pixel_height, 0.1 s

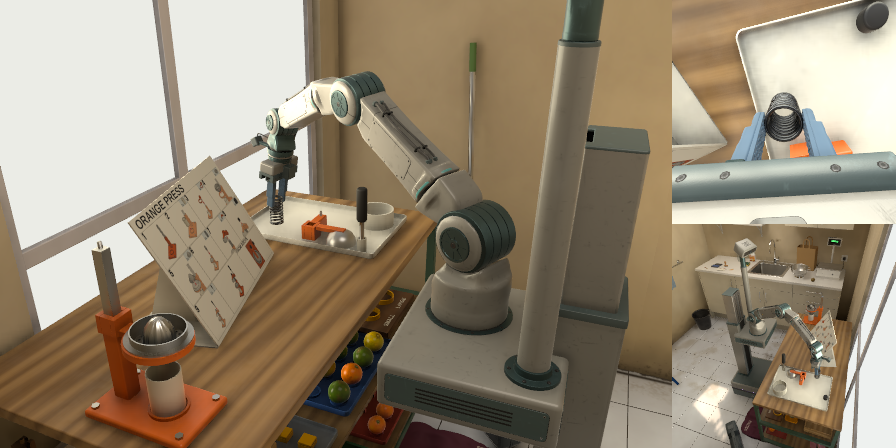R -173 597 1538, -14 99 7, 53 1 85, 38. Base. Camera 702, -1 40 92, 100 1 0

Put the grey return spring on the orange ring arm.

R275190144500496500495 B500500500
